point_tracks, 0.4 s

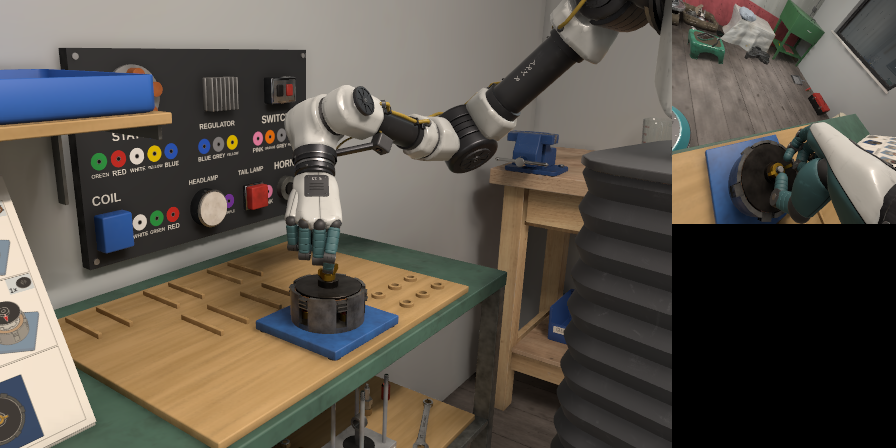R -14 66 874, 0 96 28, 5 28 -96, 8, tips 18 30 106, 18 63 108, 6 43 75, -10 41 66, -21 39 60. Base. Camera 405, 1 -96 -27
0: (325.3, 187.4, 0.841)
1: (325.0, 266.1, 0.887)
2: (325.6, 273.0, 0.860)
3: (0.018, 0.030, 0.106)
4: (0.018, 0.063, 0.108)
5: (0.006, 0.043, 0.075)
6: (-0.010, 0.041, 0.066)
7: (-0.021, 0.039, 0.060)
base: (0.000, 0.000, 0.000)

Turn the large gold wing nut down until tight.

0: (325.1, 194.6, 0.844)
1: (325.8, 272.6, 0.891)
2: (323.9, 279.6, 0.864)
4: (0.018, 0.064, 0.108)
5: (0.006, 0.043, 0.074)
